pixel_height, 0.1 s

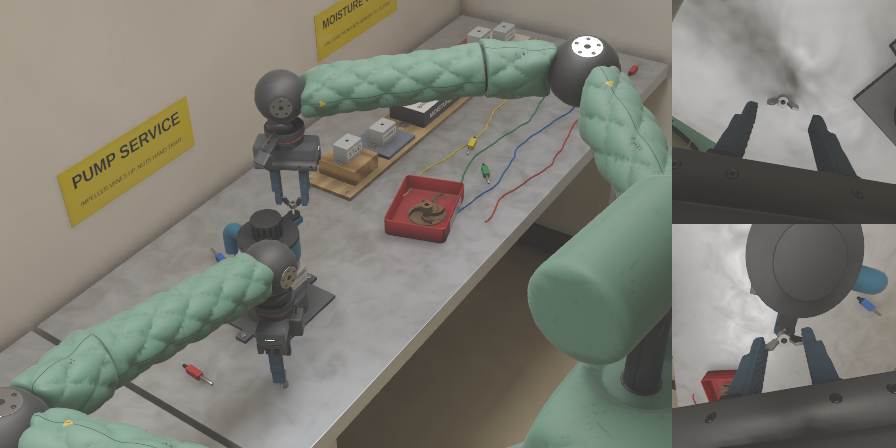R -142 983 1386, 0 100 0, -99 0 17, 37. L -164 1143 1131, 0 100 0, 11 0 99, 54. Camera 1199, -4 60 80, 100 6 0

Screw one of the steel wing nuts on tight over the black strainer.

R291198211500500500490 L281361056
